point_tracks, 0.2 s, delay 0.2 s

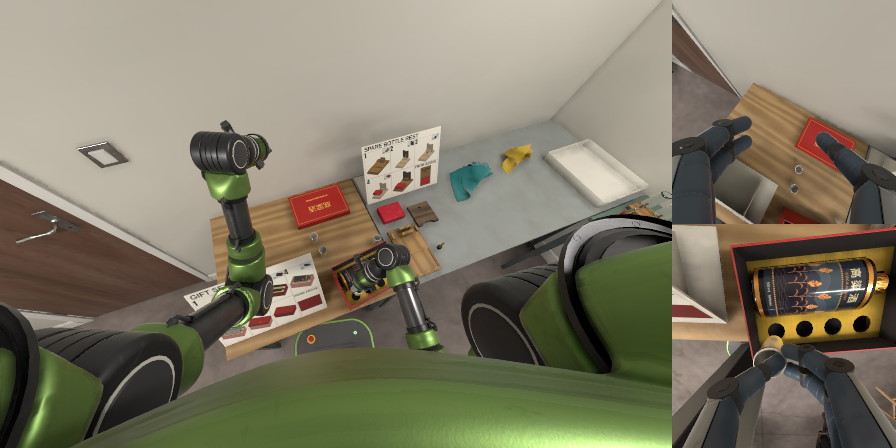R 96 226 815, 0 47 88, 89 -40 22, 0, tips 0 -7 144, 12 5 146, -12 5 146. L -250 -165 641, -40 4 91, 71 -62 34, 70, tips 0 44 145, 12 -43 146, -12 -42 147. Base. Camera 1783, 0 -47 -88
0: (365.8, 276.9, 0.710)
1: (359.3, 286.9, 0.813)
2: (364.1, 284.3, 0.817)
3: (0.000, -0.007, 0.144)
4: (0.012, 0.005, 0.146)
5: (-0.012, 0.005, 0.146)
10: (249.5, 150.9, 0.532)
11: (260.0, 156.5, 0.656)
12: (233.5, 173.4, 0.626)
13: (0.000, 0.044, 0.145)
14: (0.012, -0.043, 0.146)
15: (-0.012, -0.042, 0.147)
base: (0.000, 0.000, 0.000)

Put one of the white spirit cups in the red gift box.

0: (364.0, 280.6, 0.746)
1: (357.9, 289.8, 0.849)
2: (362.6, 287.2, 0.854)
3: (0.000, 0.003, 0.139)
4: (0.012, -0.002, 0.143)
5: (-0.012, -0.002, 0.143)
10: (249.4, 151.0, 0.531)
11: (260.1, 156.5, 0.656)
12: (233.3, 173.6, 0.626)
15: (-0.012, -0.043, 0.147)
base: (0.000, 0.000, 0.001)
